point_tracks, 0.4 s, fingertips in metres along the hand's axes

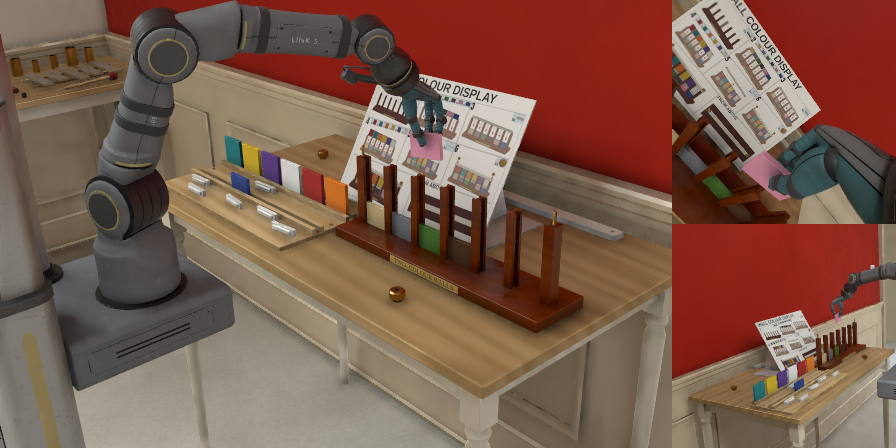R 152 -147 1375, 13 93 35, 78 -32 54, 5, tips 10 30 105, 17 47 106, 3 48 106. Base. Camera 1461, -5 -91 -41
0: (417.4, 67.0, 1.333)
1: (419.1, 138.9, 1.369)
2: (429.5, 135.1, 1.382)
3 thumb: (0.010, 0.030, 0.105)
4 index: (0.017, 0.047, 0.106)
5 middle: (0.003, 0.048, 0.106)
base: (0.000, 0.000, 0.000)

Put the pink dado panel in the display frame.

0: (475.9, 90.9, 1.257)
1: (478.2, 166.0, 1.294)
2: (486.7, 162.4, 1.304)
3 thumb: (0.010, 0.035, 0.103)
4 index: (0.017, 0.045, 0.105)
5 middle: (0.003, 0.046, 0.105)
